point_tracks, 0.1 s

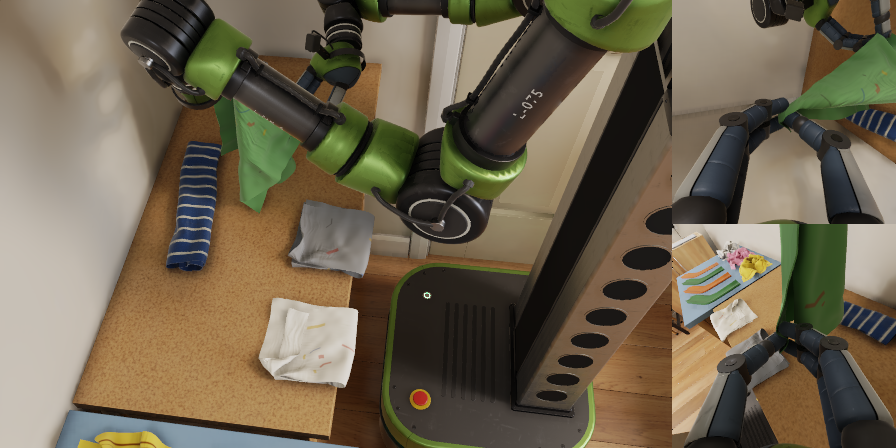R -58 -162 1061, -52 85 -1, -73 -44 53, 0, tips 0 -6 146, 12 3 147, -12 4 148. L -159 -239 900, 7 -45 89, -4 89 45, 0, tips 0 5 145, 12 -4 147, -12 -5 147. Base. Camera 1697, -3 -57 -82
0: (337.7, 62.0, 1.063)
1: (303.7, 126.4, 1.056)
2: (295.2, 122.0, 1.067)
3: (0.000, -0.006, 0.146)
4: (0.012, 0.003, 0.147)
5: (-0.012, 0.004, 0.148)
10: (198.0, 71.2, 0.793)
11: (221.0, 58.0, 0.904)
12: (220.4, 43.5, 0.895)
13: (0.000, 0.005, 0.145)
14: (0.012, -0.004, 0.147)
15: (-0.012, -0.005, 0.147)
base: (0.000, 0.000, 0.000)

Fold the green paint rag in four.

0: (353.4, 51.1, 1.033)
1: (316.7, 117.7, 1.042)
2: (309.3, 112.8, 1.054)
3: (0.000, 0.019, 0.132)
4: (0.012, -0.013, 0.138)
5: (-0.012, -0.016, 0.137)
10: (200.0, 61.4, 0.798)
11: (222.1, 51.2, 0.911)
12: (221.5, 36.6, 0.902)
13: (0.000, -0.017, 0.133)
14: (0.012, 0.013, 0.138)
15: (-0.012, 0.013, 0.138)
